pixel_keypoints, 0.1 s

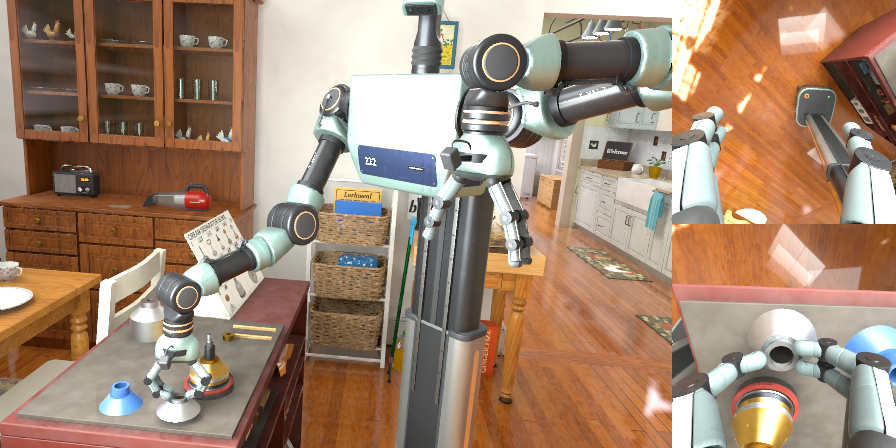R -334 366 1107, -7 97 21, -100 -7 -1, 27, tips 0 -26 130, 12 17 131, -12 18 131. L 187 24 724, -5 97 22, -64 -20 74, 126, tips 0 75 145, 12 -74 147, -12 -74 147. Base. Camera 667, 5 -98 -21

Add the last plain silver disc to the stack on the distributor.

R343650496351730495335729495t500506497i500495498m500495498 L644394500593508500681543500 B500500500
